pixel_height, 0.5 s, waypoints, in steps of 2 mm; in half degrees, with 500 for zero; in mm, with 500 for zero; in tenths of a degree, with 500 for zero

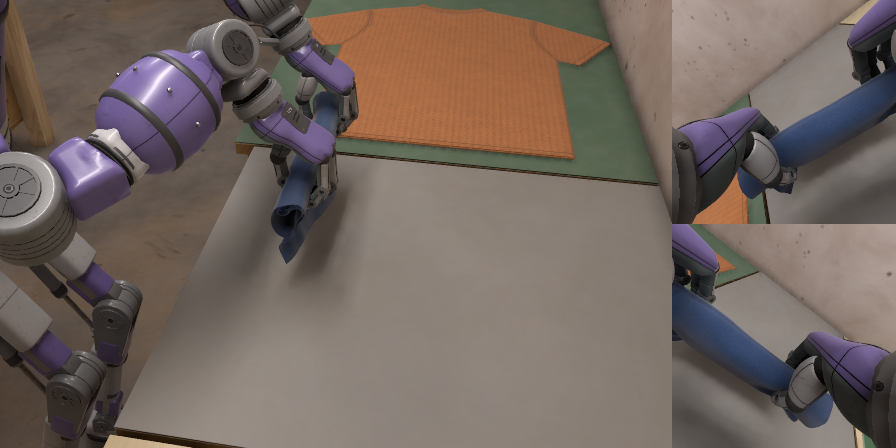R -42 551 765, -8 100 1, 98 8 -16, 15, tips 15 28 124, 21 58 125, 4 58 125, -13 54 122. L -16 551 930, -7 100 1, -98 -8 16, 20, tips 15 -26 125, 21 -61 126, 4 -61 125, -13 -54 122. Base. Camera 1508, 0 62 78, 100 -1 0

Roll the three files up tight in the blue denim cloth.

R303190478500500500499t501501499i500500500m500500500r500499500 L323128479500500500485t500496499i500503499m500501499r500500500 B489498501
